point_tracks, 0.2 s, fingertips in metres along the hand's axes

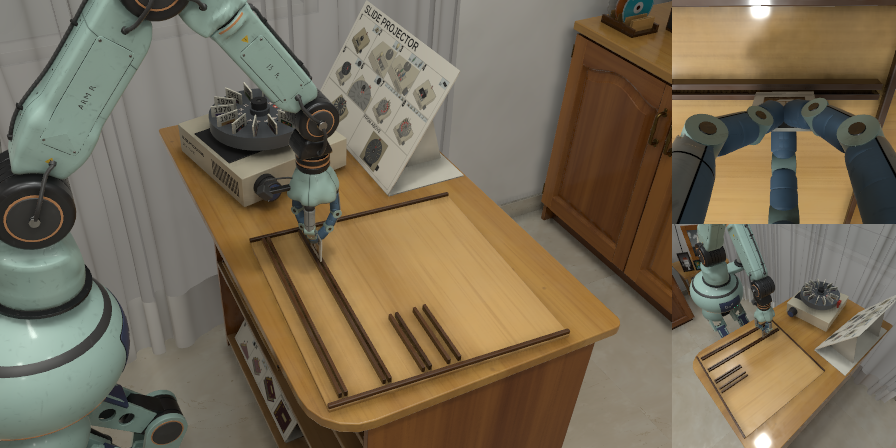R -40 18 1360, 0 80 60, 16 -60 79, 2, tips 0 -8 147, 7 3 147, -10 6 147. Base. Camera 918, 0 -79 -61
0: (312.2, 178.7, 1.288)
1: (312.4, 236.1, 1.352)
2: (314.5, 228.9, 1.369)
3 thumb: (0.000, -0.008, 0.147)
4 index: (0.007, 0.003, 0.147)
5 middle: (-0.010, 0.006, 0.147)
base: (0.000, 0.000, 0.000)

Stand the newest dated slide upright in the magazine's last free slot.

0: (309.2, 155.7, 1.284)
1: (309.6, 213.8, 1.349)
2: (312.0, 207.5, 1.365)
3 thumb: (0.000, 0.003, 0.141)
4 index: (-0.007, -0.004, 0.138)
5 middle: (0.006, -0.003, 0.138)
